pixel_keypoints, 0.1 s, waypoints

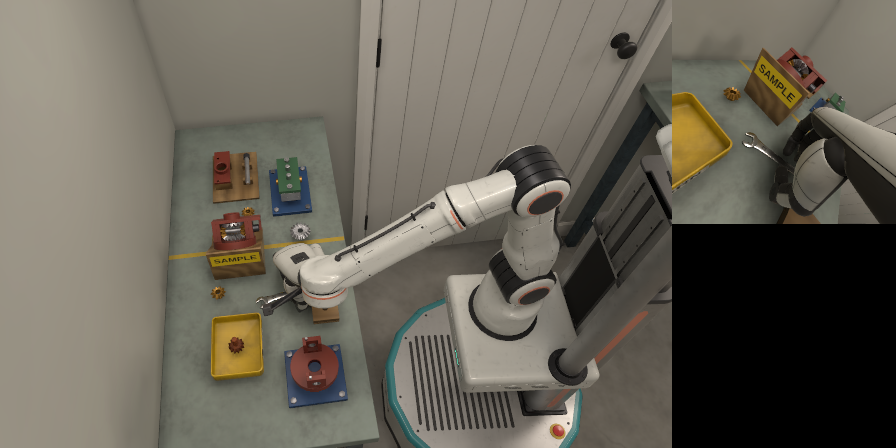R -102 162 1299, -2 57 82, -42 -75 52, 10, tips 25 44 155, 25 90 156, 9 61 105, -14 57 94, -31 55 85. Base. Camera 1147, 0 -59 -81

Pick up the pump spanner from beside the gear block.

R454564503459610501454591504t500500500i500500500m500500500r500499499l500500500 B500500499
